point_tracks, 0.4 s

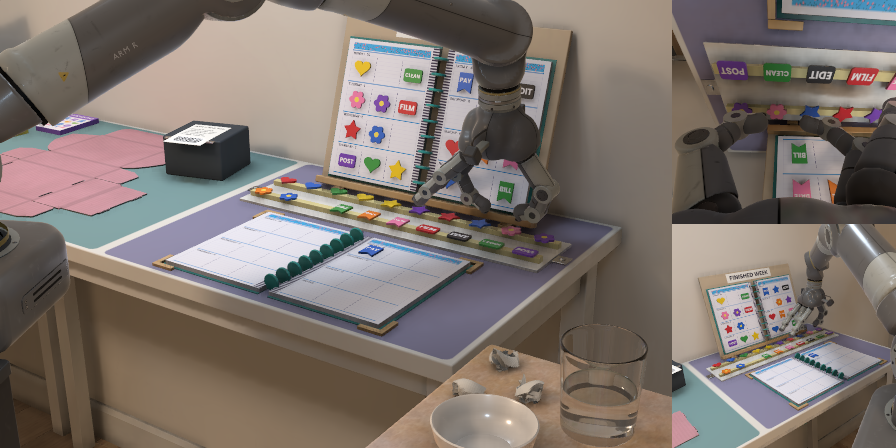R 248 -16 1522, 10 87 49, -81 -22 55, 39, tips 0 -32 158, 30 124 157, 0 30 160, -30 124 157. Base. Camera 589, -2 -93 -36
0: (499.6, 139.1, 1.463)
1: (519.2, 216.4, 1.505)
2: (483.6, 208.1, 1.538)
3: (0.000, -0.032, 0.158)
4: (0.030, 0.124, 0.157)
5: (0.000, 0.030, 0.160)
6: (-0.030, 0.124, 0.157)
base: (0.000, 0.000, 0.000)

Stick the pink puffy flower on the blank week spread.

0: (507.5, 149.6, 1.472)
1: (527.4, 225.6, 1.516)
2: (491.9, 217.2, 1.548)
4: (0.030, 0.125, 0.157)
